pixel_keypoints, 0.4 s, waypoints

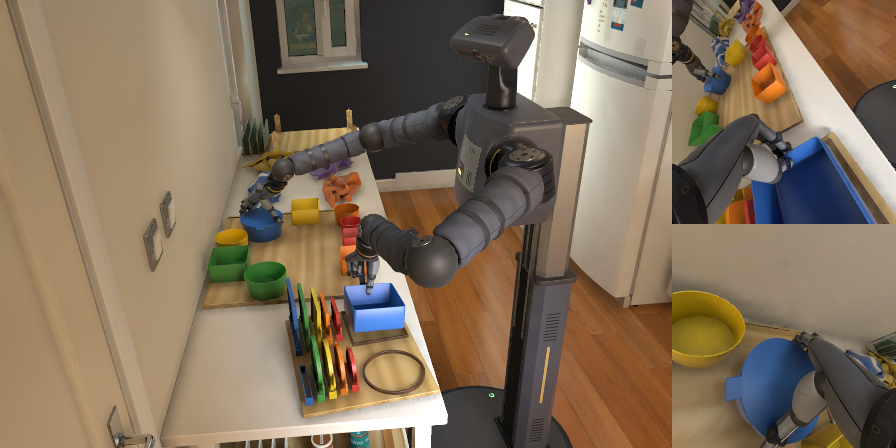R -251 -10 1902, 6 89 45, -85 -19 50, 96, tips 14 -36 107, 21 126 110, 4 126 112, -13 121 113, -28 118 92. L 83 167 1467, 2 95 30, 21 29 -93, 0, tips 14 -40 124, 24 -51 126, 5 -51 125, -10 -42 56, -22 -42 51. Base. Camera 894, -5 -89 -45

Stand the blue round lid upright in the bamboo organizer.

R440455474458510474430499475t500502501i499499501m500499500r500497502l500501499 L531533505533601505531596505t507460475i493523488m499519488r499501501l500500500 B500500500
